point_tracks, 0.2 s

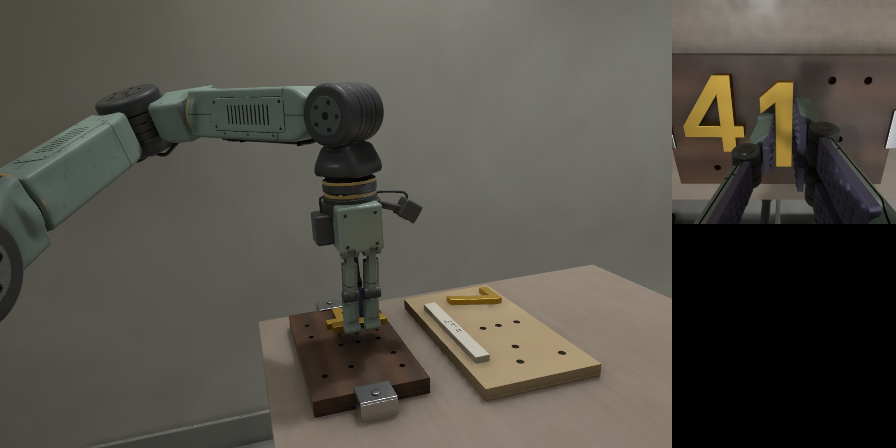R 29 113 580, 8 96 26, 21 24 -95, 12. Camera 320, -8 -96 -26
0: (351.2, 220.6, 0.550)
1: (354.7, 307.3, 0.596)
2: (361.4, 318.1, 0.565)

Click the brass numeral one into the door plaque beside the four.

0: (351.9, 225.6, 0.550)
1: (356.8, 313.8, 0.591)
2: (361.0, 320.6, 0.572)
